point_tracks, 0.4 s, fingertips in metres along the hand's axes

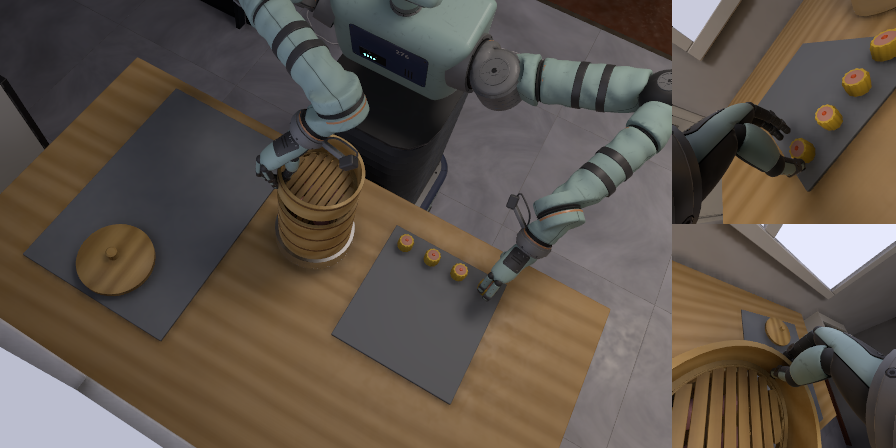R -98 -74 998, -7 44 90, -96 20 -18, 0, tips 14 34 104, 18 45 106, 3 44 104. L 309 114 1153, -8 44 90, 64 -66 38, 41, tips 12 -13 105, 18 -66 106, 3 -66 105. Base. Camera 1916, 7 -44 -89
0: (276.6, 140.3, 0.890)
1: (283.5, 178.6, 0.999)
2: (272.0, 180.8, 0.996)
3 thumb: (0.014, 0.034, 0.104)
4 index: (0.018, 0.045, 0.106)
5 middle: (0.003, 0.044, 0.104)
10: (511.9, 257.2, 1.046)
11: (499.0, 269.9, 1.165)
12: (482.4, 291.3, 1.142)
13 thumb: (0.012, -0.013, 0.105)
14 index: (0.018, -0.066, 0.106)
15 middle: (0.003, -0.066, 0.105)
base: (0.000, 0.000, 0.000)

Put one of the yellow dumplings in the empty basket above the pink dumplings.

0: (280.5, 141.8, 0.905)
1: (284.3, 182.0, 1.012)
2: (273.2, 184.3, 1.007)
3 thumb: (0.020, 0.073, 0.078)
4 index: (0.015, 0.020, 0.093)
5 middle: (0.004, 0.033, 0.098)
10: (505.7, 262.4, 1.072)
11: (494.5, 273.9, 1.191)
12: (477.2, 296.2, 1.167)
13 thumb: (0.013, -0.011, 0.105)
14 index: (0.017, -0.068, 0.106)
15 middle: (0.003, -0.068, 0.105)
